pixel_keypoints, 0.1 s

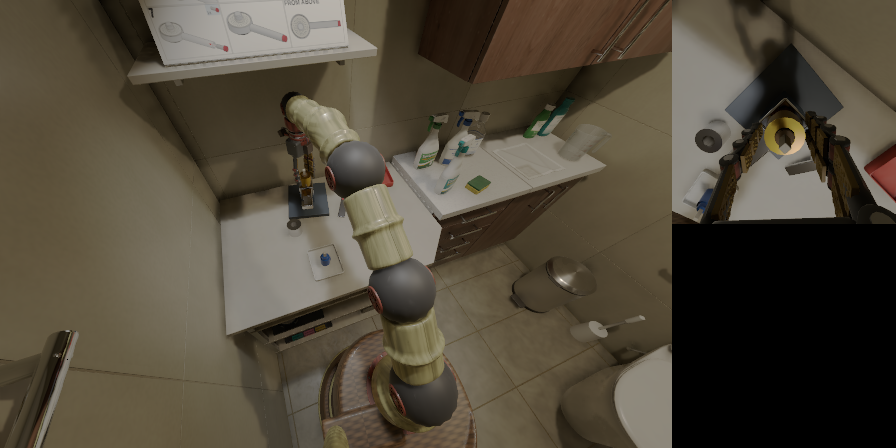R -129 -195 915, 0 61 79, 54 -67 51, 59. Base. Camera 756, 0 -61 -79

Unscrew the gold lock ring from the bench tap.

R464389500461432509474422490
